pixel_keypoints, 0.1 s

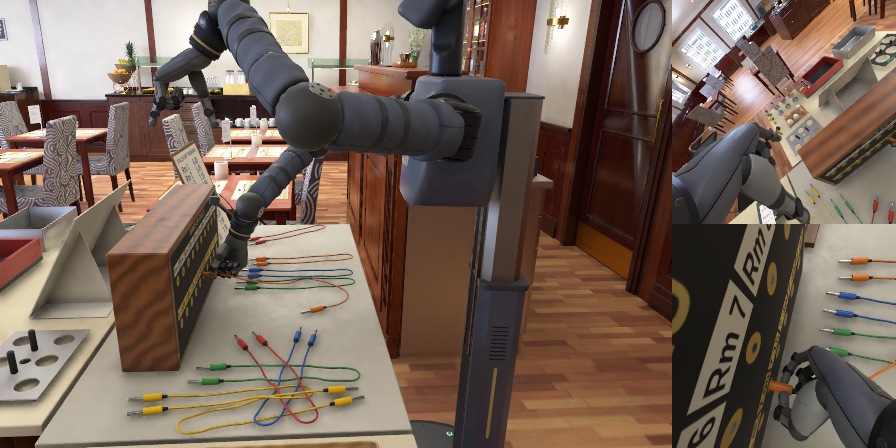R -332 145 1347, -49 79 -35, 0 41 91, 2, tips 17 34 106, 21 58 109, 6 44 65, -10 42 58, -22 41 52. L -290 -195 955, -1 95 31, 100 3 -4, 72, tips 15 12 123, 16 -105 124, 6 -43 74, -10 -40 66, -22 -39 60. Camera 635, 1 -95 -31

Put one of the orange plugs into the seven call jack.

R400525500374576497376582503t501493502i497509499m500500506r500498508l501499505 L341245500370346500325344500t500500500i500500500m500500500r500500500l501500501
